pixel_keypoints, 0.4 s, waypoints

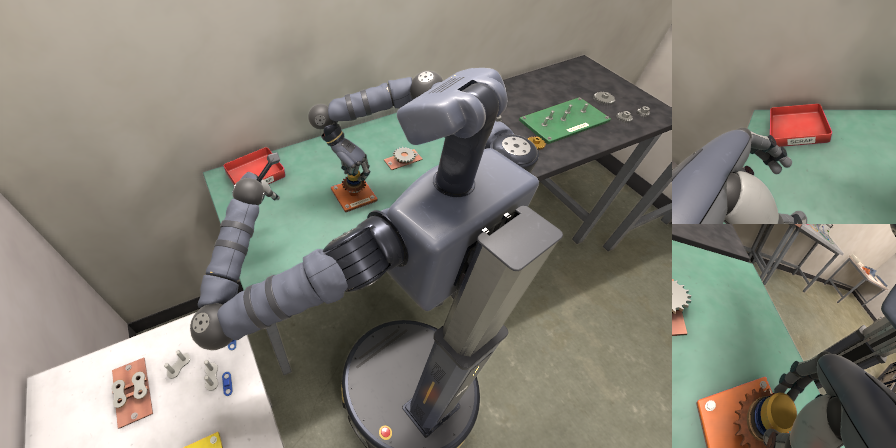R 58 -165 1325, 2 63 77, 88 35 -31, 37, tips 15 21 124, 24 72 125, 6 73 125, -10 43 56, -22 42 51. L -196 -95 1183, 39 23 89, 72 53 -45, 50, tips 15 -15 124, 24 -79 126, 7 -80 125, -10 -40 66, -21 -39 60. Base. Camera 1031, -3 -63 -78

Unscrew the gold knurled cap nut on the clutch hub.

R517380499507420499527426500t500496500i500503500m500503500r500500500l500500500 L408429500441460498423440501t500500500i500500500m500500500r500500500l500500500 B500500500
